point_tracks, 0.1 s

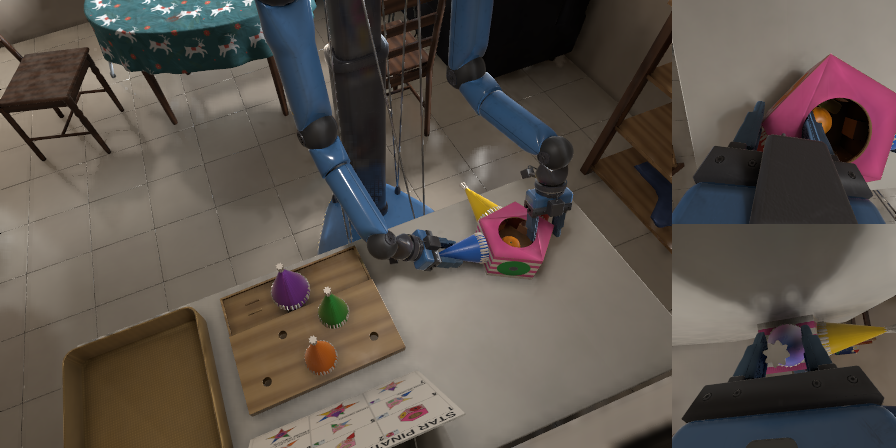R 310 80 1164, 89 13 44, -15 -82 55, 47. L 532 22 1121, 14 82 55, -99 16 1, 54. Base. Camera 1094, -10 -54 -84
0: (415.4, 248.1, 1.110)
1: (455.5, 264.1, 1.145)
2: (448.1, 242.3, 1.182)
10: (548.3, 191.0, 1.055)
11: (528.3, 233.8, 1.122)
12: (556.9, 229.1, 1.121)
base: (0.000, 0.000, 0.000)

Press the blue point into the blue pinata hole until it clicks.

0: (414.7, 248.3, 1.110)
1: (456.0, 267.4, 1.139)
2: (446.5, 239.5, 1.186)
10: (548.5, 190.9, 1.054)
11: (525.6, 234.2, 1.121)
12: (560.5, 228.3, 1.119)
